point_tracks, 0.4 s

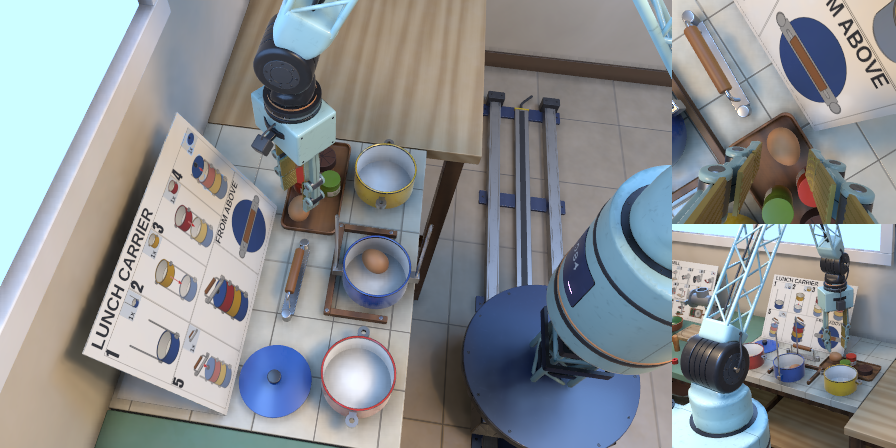R -70 -67 1089, -1 51 86, -66 -65 37, 54. Camera 1836, 1 -51 -86
0: (295.5, 148.8, 0.986)
1: (310.9, 200.2, 1.075)
2: (286.2, 175.7, 1.103)

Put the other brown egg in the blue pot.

0: (296.6, 162.3, 1.018)
1: (311.4, 211.0, 1.108)
2: (287.5, 187.1, 1.135)
